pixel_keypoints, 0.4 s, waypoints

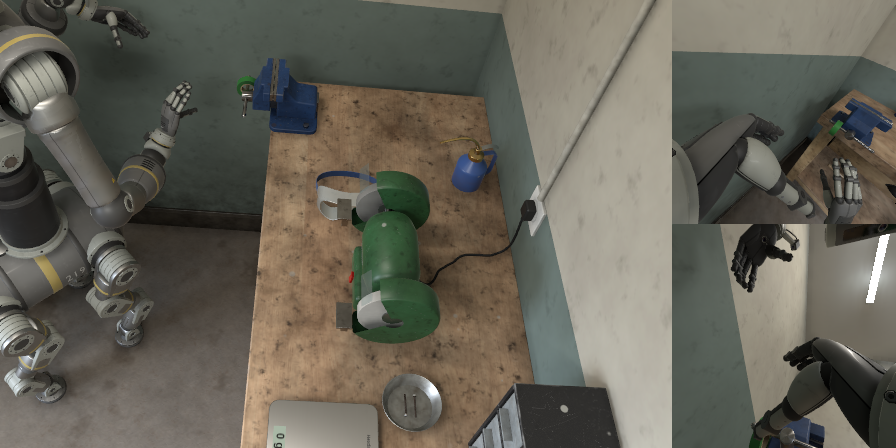R -401 -345 1832, 70 -61 37, -10 -60 -80, 81, tips 12 -9 104, 18 86 105, 3 87 105, -10 88 103, -23 84 88. L -534 -488 1764, 56 80 22, -47 53 -70, 81, tips 13 10 103, 18 -89 104, 3 -89 105, -11 -90 102, -24 -88 86. Camera 1478, 10 -60 -80

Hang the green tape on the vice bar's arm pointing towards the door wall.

R318348500357330500347289500t500500501i500502500m500500500r500500500l499503498 L269163500
